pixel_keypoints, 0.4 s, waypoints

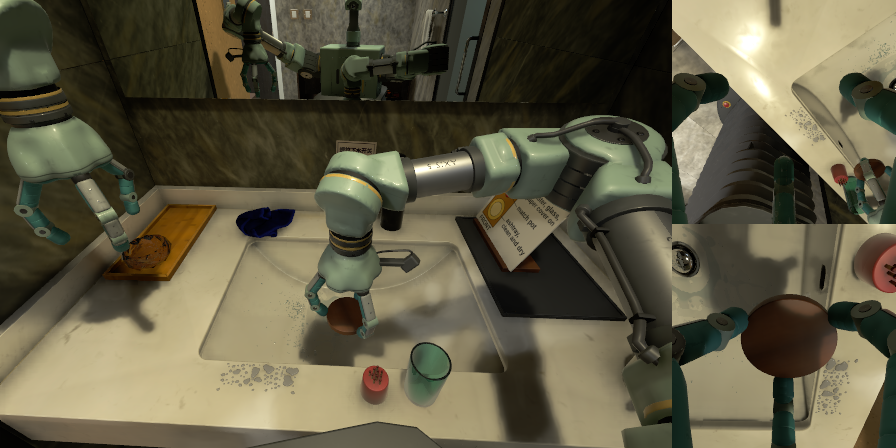R 21 147 507, 0 80 60, -53 51 -68, 65, tips 0 -37 147, 38 21 146, -36 20 146. L -327 4 418, 0 81 59, 16 -58 80, 88, tips 0 52 147, 45 -26 147, -45 -26 147. Base. Head -10 36. Camera 503, 0 -81 -59

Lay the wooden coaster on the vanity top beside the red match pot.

R491635371503679389481738393t500506499i491494498m507496498 L221380499297471504234542495t500500501i500500500m499500500 B500500500
